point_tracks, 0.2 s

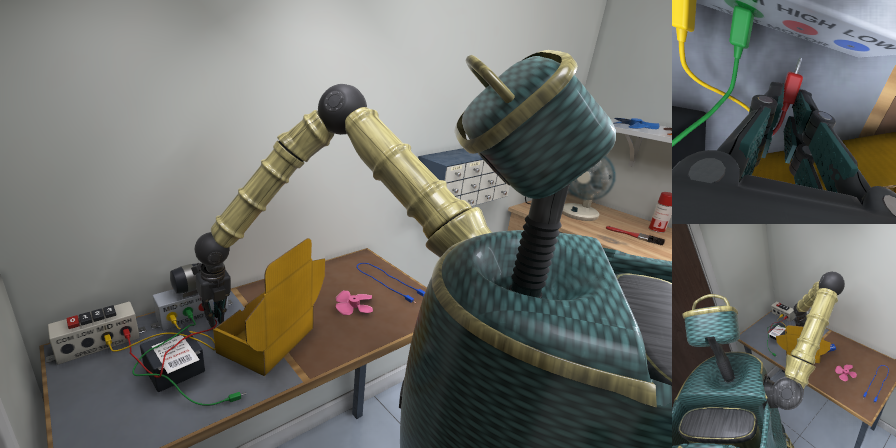R -345 261 1244, -12 85 51, 83 -20 52, 13. Base. Camera 820, 3 -91 -42
0: (212.4, 281.7, 1.183)
1: (207.7, 316.5, 1.236)
2: (219.0, 313.0, 1.253)
base: (0.000, 0.000, 0.000)

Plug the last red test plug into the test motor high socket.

0: (210.0, 280.9, 1.186)
1: (207.9, 314.9, 1.242)
2: (214.8, 312.7, 1.253)
